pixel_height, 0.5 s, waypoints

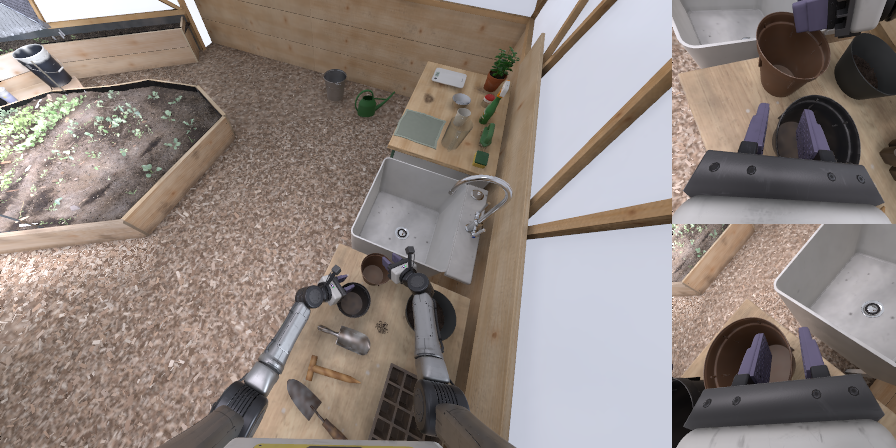R 217 874 265, -40 57 72, 91 14 40, 36. L 40 869 171, 74 56 37, 53 -14 -84, 36. Base. Head 1 64. Camera 1005, 0 90 44, 100 0 0

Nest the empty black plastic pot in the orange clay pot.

R388260121500500500470 L345283127500500500464 B500500500 E501499
